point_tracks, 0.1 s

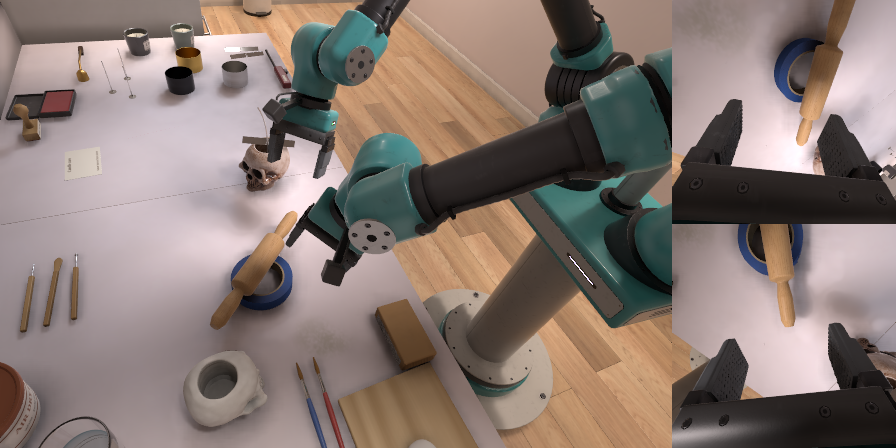R -70 -112 703, -25 88 40, -92 -35 18, 80. L -28 42 609, -48 54 69, -80 -59 -9, 75. Camera 631, 10 -66 -74
0: (311.4, 94.1, 0.655)
1: (321.5, 170.1, 0.694)
2: (271.8, 152.7, 0.712)
10: (356.5, 205.9, 0.526)
11: (292.3, 232.1, 0.604)
12: (341.3, 267.4, 0.613)

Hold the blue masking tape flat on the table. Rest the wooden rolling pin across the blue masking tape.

0: (311.3, 94.2, 0.655)
1: (321.4, 170.2, 0.694)
2: (271.8, 152.7, 0.712)
10: (359.3, 202.5, 0.521)
11: (294.4, 229.4, 0.599)
12: (343.8, 265.0, 0.608)
